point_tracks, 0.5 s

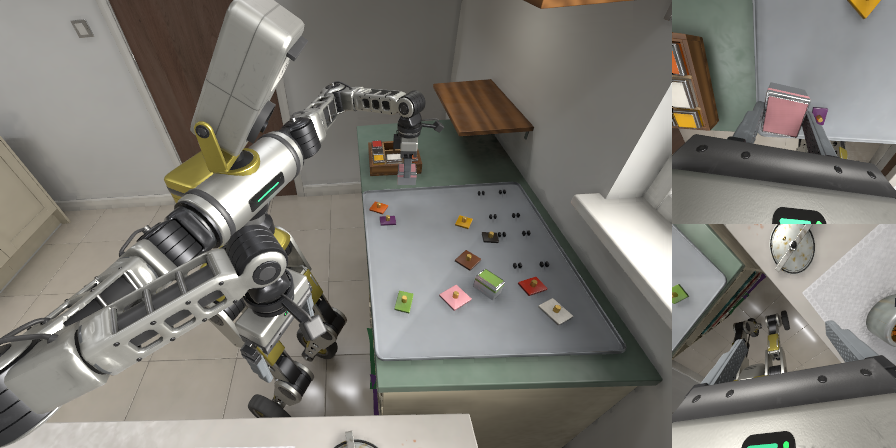R -79 192 558, 8 73 67, -48 62 -62, 110. L 225 -175 1079, 9 74 67, -15 67 -73, 53. Base. Camera 753, -8 -73 -67
0: (271.1, 297.4, 0.477)
1: (307.7, 309.6, 0.598)
2: (262.0, 376.2, 0.518)
10: (408.2, 132.8, 0.999)
11: (406.1, 174.2, 1.052)
12: (406.2, 161.4, 1.105)
base: (0.000, 0.000, 0.000)

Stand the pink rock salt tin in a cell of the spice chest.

0: (271.0, 297.6, 0.478)
1: (307.6, 309.8, 0.598)
2: (261.9, 376.4, 0.518)
10: (399.6, 110.5, 1.111)
11: (398.6, 148.1, 1.169)
12: (397.8, 138.8, 1.215)
